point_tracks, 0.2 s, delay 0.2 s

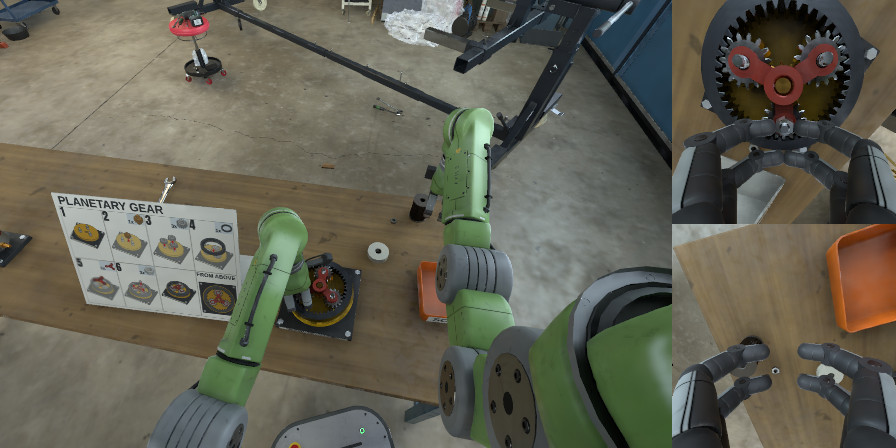R 266 -39 806, 0 61 80, -37 74 -56, 27, tips 19 -21 131, 18 21 131, -18 22 131, -18 -21 130. L -95 169 724, 0 61 79, 29 76 -58, 16, tips 19 16 130, 18 -16 130, -18 -7 131, -18 7 131. Base. Head -13 53. Camera 749, 0 -60 -80
0: (447.5, 175.8, 0.710)
1: (435.7, 202.3, 0.819)
2: (432.6, 214.7, 0.793)
3: (0.019, -0.021, 0.131)
4: (0.018, 0.021, 0.131)
5: (-0.018, 0.022, 0.131)
6: (-0.018, -0.021, 0.130)
10: (290.0, 268.7, 0.629)
11: (297.4, 299.7, 0.714)
12: (294.3, 286.2, 0.735)
13: (0.019, 0.016, 0.130)
14: (0.018, -0.016, 0.130)
15: (-0.018, -0.007, 0.131)
16: (-0.018, 0.007, 0.131)
base: (0.000, 0.000, 0.000)
head: (-0.230, 0.920)

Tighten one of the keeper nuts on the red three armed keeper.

0: (447.5, 175.8, 0.710)
1: (435.7, 202.3, 0.819)
2: (432.6, 214.8, 0.792)
4: (0.018, 0.022, 0.131)
6: (-0.018, -0.022, 0.130)
10: (290.0, 268.7, 0.629)
11: (296.7, 296.6, 0.718)
12: (295.0, 289.2, 0.730)
13: (0.019, 0.002, 0.122)
14: (0.018, 0.003, 0.119)
15: (-0.018, 0.012, 0.117)
16: (-0.018, -0.012, 0.117)
